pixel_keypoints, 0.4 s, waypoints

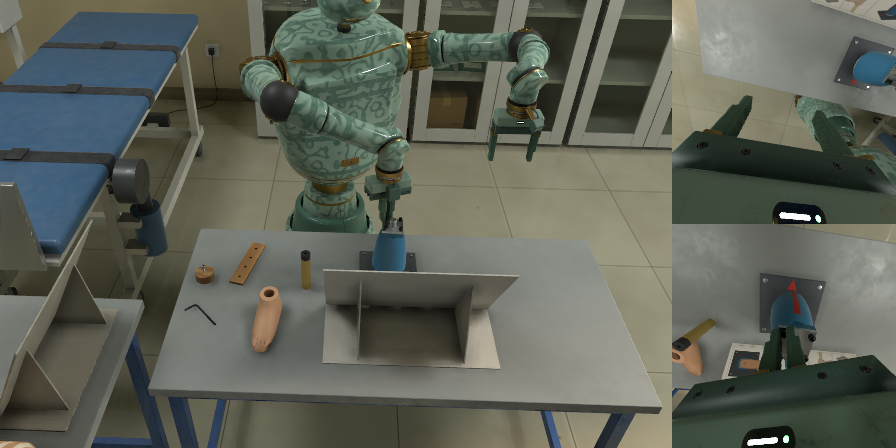R 131 -23 1572, -1 79 61, 95 -19 25, 9. L 439 -173 1513, -1 78 62, -100 -3 2, 85. Base. Camera 1868, 1 -78 -62

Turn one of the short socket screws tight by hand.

R551429499541485502558485498 L681333500651396500693397500 B500499500
